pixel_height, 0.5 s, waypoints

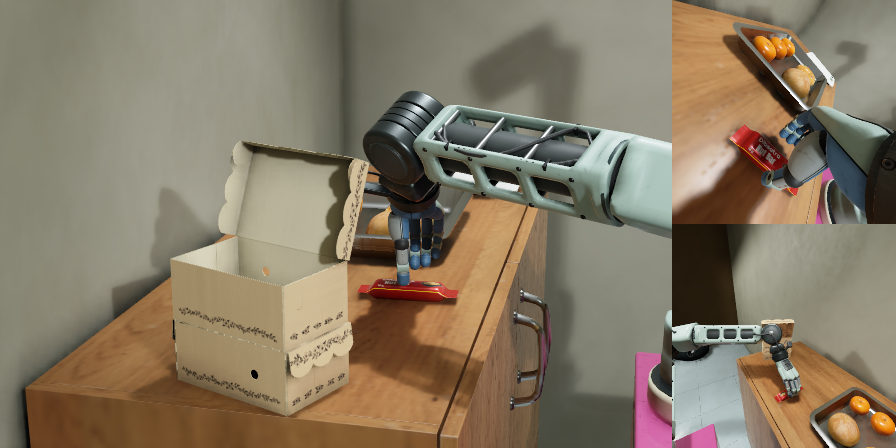R 83 422 1304, 1 100 0, 14 -1 99, 49, tips 13 8 105, 17 70 105, 3 69 105, -10 71 103, -23 71 92. Camera 462, 0 27 96, 100 1 0

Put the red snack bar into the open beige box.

R404285016500499500490t500504500i500497500m500498500r500499500l500500500
